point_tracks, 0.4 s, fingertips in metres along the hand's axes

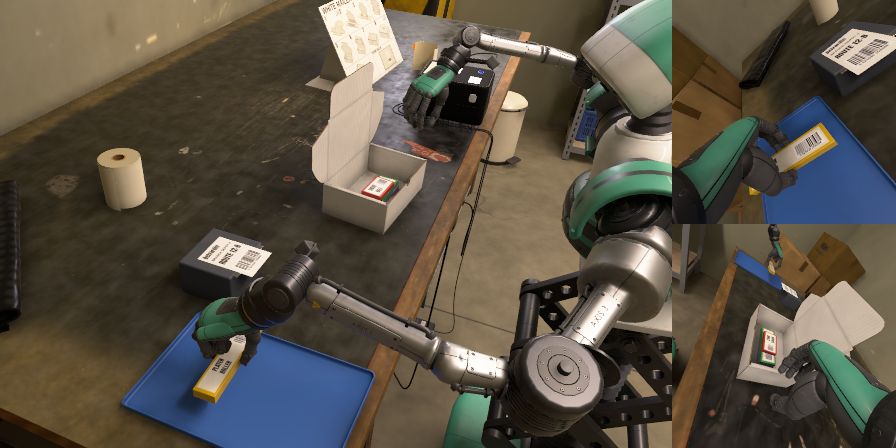R 221 -250 1387, -14 84 52, -74 26 -63, 33, tips 15 23 125, 21 71 125, 4 71 125, -13 72 121, -27 73 109. L -161 199 864, -6 81 58, 94 25 -25, 31, tips 15 -24 124, 24 -70 125, 6 -70 125, -10 -41 57, -21 -40 52. Base. Camera 748, 5 -81 -59
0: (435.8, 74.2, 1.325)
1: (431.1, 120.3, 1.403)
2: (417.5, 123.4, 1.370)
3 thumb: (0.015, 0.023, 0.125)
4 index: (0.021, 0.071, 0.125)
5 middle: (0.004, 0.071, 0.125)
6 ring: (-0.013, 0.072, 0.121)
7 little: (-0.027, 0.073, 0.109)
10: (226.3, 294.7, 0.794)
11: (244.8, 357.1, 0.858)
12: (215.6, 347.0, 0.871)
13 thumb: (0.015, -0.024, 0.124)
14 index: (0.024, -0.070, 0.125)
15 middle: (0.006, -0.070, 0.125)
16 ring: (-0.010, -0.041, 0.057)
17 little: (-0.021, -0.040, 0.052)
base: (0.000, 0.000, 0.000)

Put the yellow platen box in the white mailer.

0: (435.9, 74.2, 1.325)
1: (431.2, 120.4, 1.404)
2: (417.5, 123.5, 1.370)
5 middle: (0.004, 0.071, 0.126)
7 little: (-0.027, 0.072, 0.109)
10: (227.0, 292.5, 0.794)
11: (241.4, 353.6, 0.859)
12: (220.7, 346.5, 0.868)
13 thumb: (0.017, -0.046, 0.118)
14 index: (0.022, -0.059, 0.123)
15 middle: (0.005, -0.058, 0.121)
16 ring: (-0.010, -0.042, 0.057)
17 little: (-0.022, -0.042, 0.051)
